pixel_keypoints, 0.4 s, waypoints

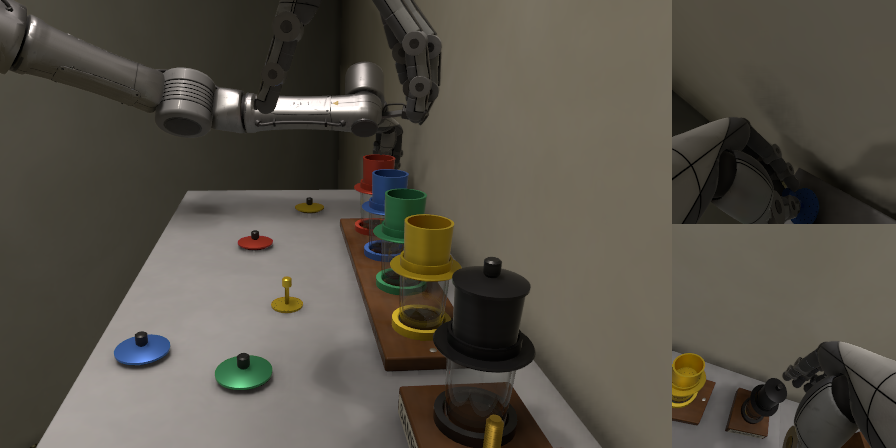R 4 -99 441, -2 95 32, 97 9 -21, 104, tips 9 -10 133, 25 112 135, 7 113 135, -11 113 131. L 119 -120 1238, 2 91 42, -40 39 -83, 5, tips 17 -38 134, 25 -58 135, 6 -60 135, -11 -43 67. Camera 344, 2 -95 -32

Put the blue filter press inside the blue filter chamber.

R507103499431308500581317500 L553287445551374449555371444t500492498i499503498m500505498r500499496
